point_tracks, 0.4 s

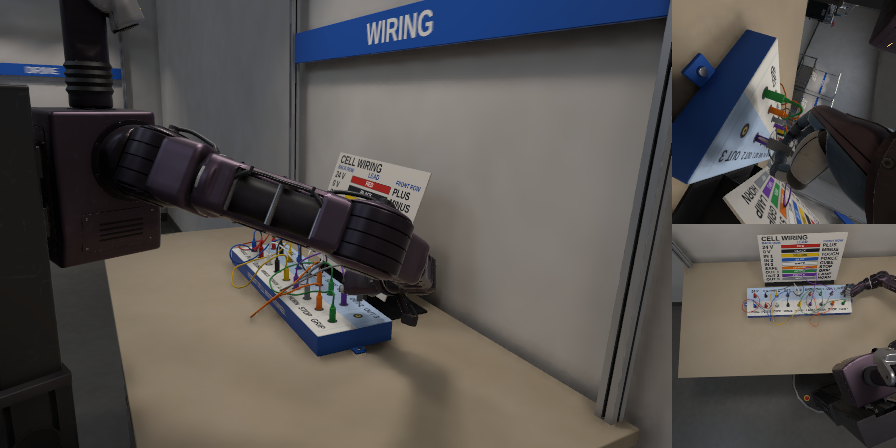R 48 138 1015, 2 24 97, -100 -4 3, 3, tips 15 28 91, 15 48 92, 6 38 52, -8 37 46, -19 35 42. Base. Camera 481, 3 -97 -25
0: (359.4, 282.1, 0.898)
1: (363.4, 289.5, 1.014)
2: (352.5, 289.0, 1.015)
3: (0.015, 0.028, 0.091)
4: (0.015, 0.048, 0.092)
5: (0.006, 0.038, 0.052)
6: (-0.008, 0.037, 0.046)
7: (-0.019, 0.035, 0.042)
base: (0.000, 0.000, 0.000)

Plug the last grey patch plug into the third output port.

0: (358.3, 288.3, 0.901)
1: (361.8, 294.9, 1.017)
2: (352.2, 294.5, 1.018)
3: (0.016, 0.036, 0.087)
4: (0.016, 0.039, 0.087)
7: (-0.018, 0.035, 0.042)
